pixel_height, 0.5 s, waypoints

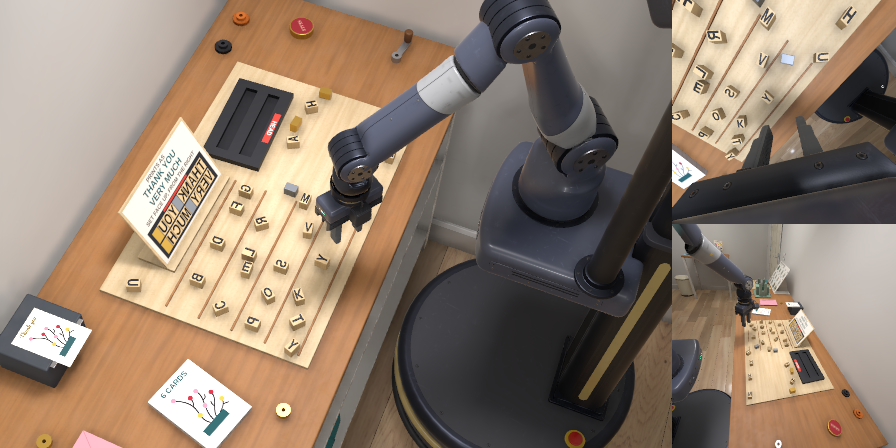R 78 1476 953, 0 100 1, 83 -1 56, 36. Base. Camera 1617, 3 84 55, 100 -4 0

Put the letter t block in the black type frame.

R297299100499513500500 B500500500
